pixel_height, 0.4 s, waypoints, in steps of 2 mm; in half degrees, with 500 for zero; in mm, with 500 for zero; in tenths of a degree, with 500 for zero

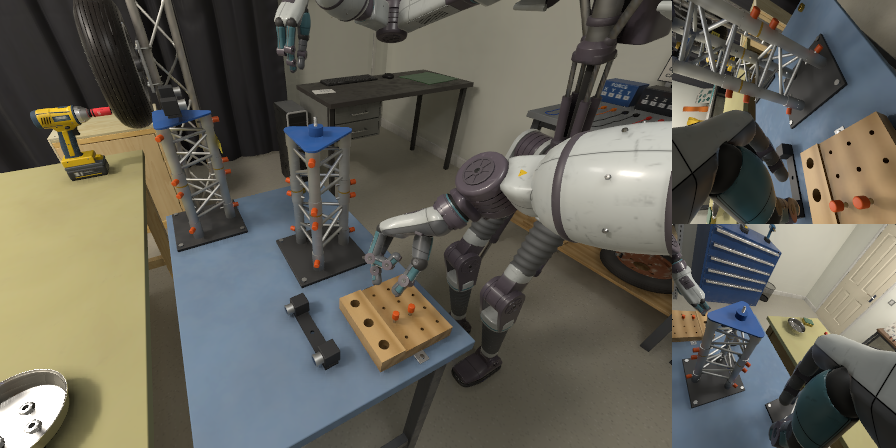R -108 149 932, 0 100 0, -40 0 -92, 11, tips 22 36 153, 23 81 155, 8 54 92. L 98 450 418, -30 84 -44, 77 -6 -64, 12, tips 21 -35 153, 23 -81 155, 9 -55 93. Base. Camera 1283, 0 60 80, 100 1 0

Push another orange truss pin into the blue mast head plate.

R296062567500500500501t500500500i500500500m500500500 L398300397487516520499t500500500i500500500m500500500
